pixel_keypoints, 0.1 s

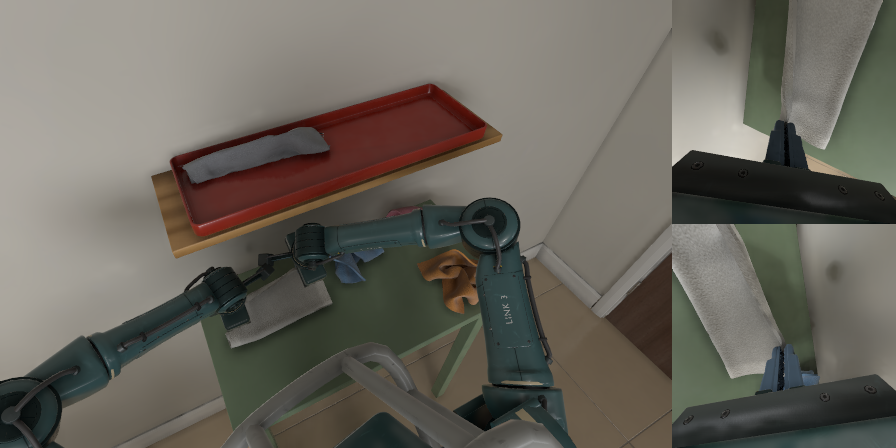R -81 99 910, -18 30 94, -41 -89 21, 4. L -223 178 848, -17 33 93, 41 88 -24, 3. Base. Camera 836, -1 -67 -75

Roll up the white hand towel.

R469543504465567504461553504 L391608502398630501394612503 B500500500
